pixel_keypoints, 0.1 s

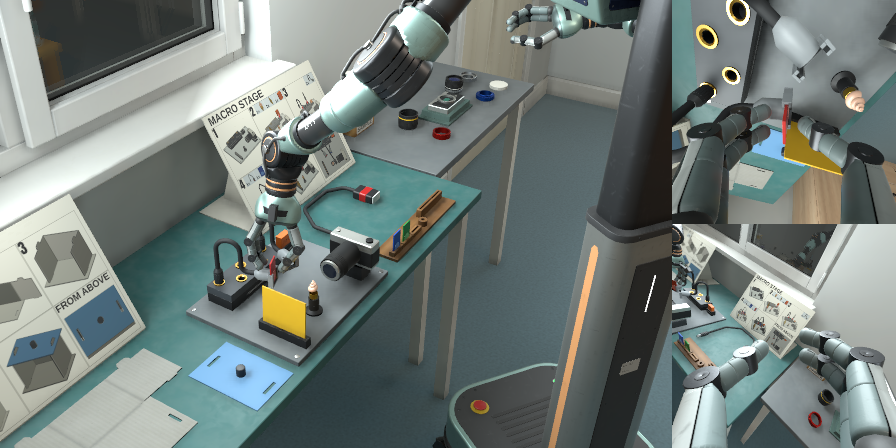R 414 -444 1799, -97 19 16, -7 -84 54, 30, tips 0 -24 146, 12 23 146, -12 23 147. L -126 76 1532, -13 92 36, 96 21 -18, 26, tips 0 23 145, 12 -21 147, -12 -21 147. Base. Camera 1744, 0 -84 -55

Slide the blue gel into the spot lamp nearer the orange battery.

R730195500679226499675199501t500500500i500500500m500500500 L442467497448556497423547498t500501500i500499500m500499500 B500500500
